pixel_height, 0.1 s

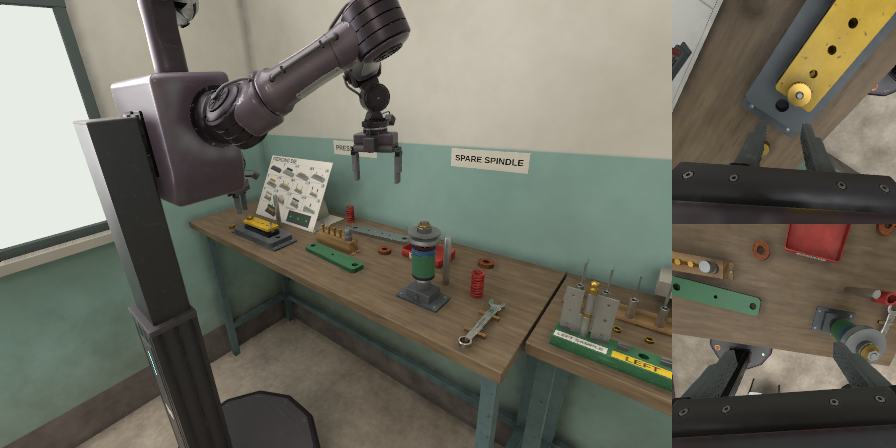R 94 243 928, 0 100 0, 87 0 -49, 110. L -438 457 1382, 0 100 1, -23 0 -97, 38. Base. Camera 561, -3 37 93, 100 8 0

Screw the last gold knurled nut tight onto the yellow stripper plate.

R375176318 L234210087500485500507 B500500500
